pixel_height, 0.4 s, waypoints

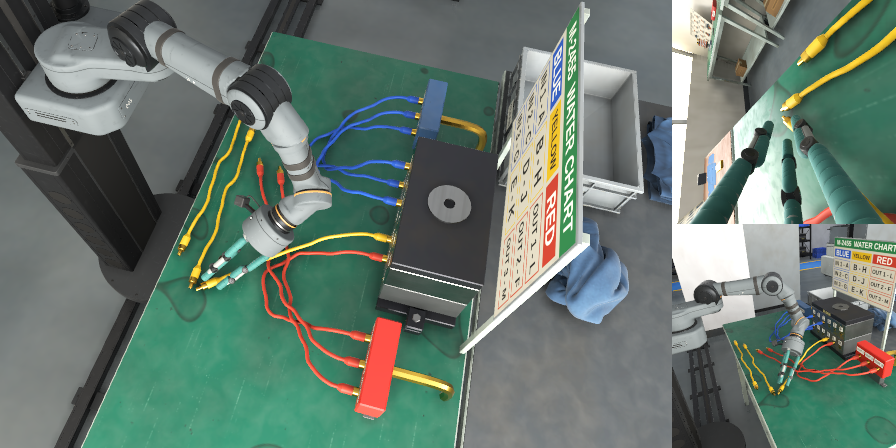R -211 1040 425, -71 58 -39, -16 41 90, 33. Base. Camera 1081, 5 88 48, 100 -6 0

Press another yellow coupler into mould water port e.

R212280019500500500500
